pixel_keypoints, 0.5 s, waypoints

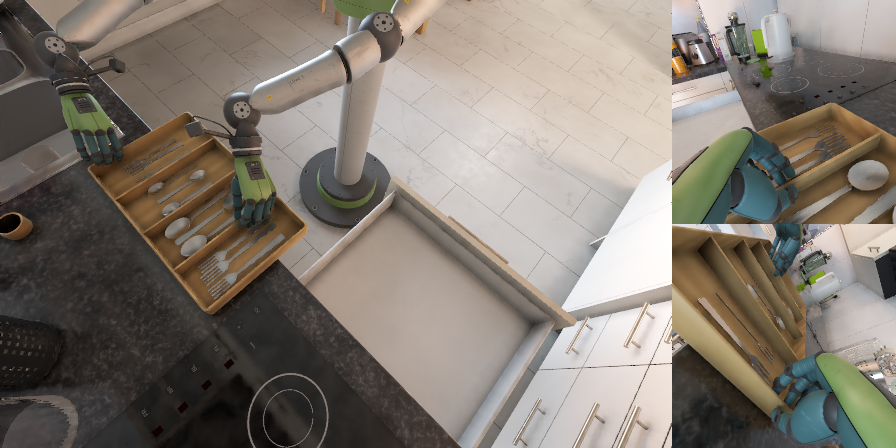R -539 -162 752, -21 73 65, 69 58 -43, 8, tips 15 38 123, 29 59 125, 4 62 124, -12 63 121, -28 58 109. L -209 -12 698, -38 70 60, -60 -68 42, 7, tips 15 -36 124, 22 -59 126, 5 -58 125, -13 -55 121, -27 -55 109. Camera 801, 6 -44 -90

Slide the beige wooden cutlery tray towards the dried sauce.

R273288462282360474292375458t500486501i492511501m500510500r500507500l500514500 L420400452401458465413482449t500513500i499489500m499487500r500485501l500482500
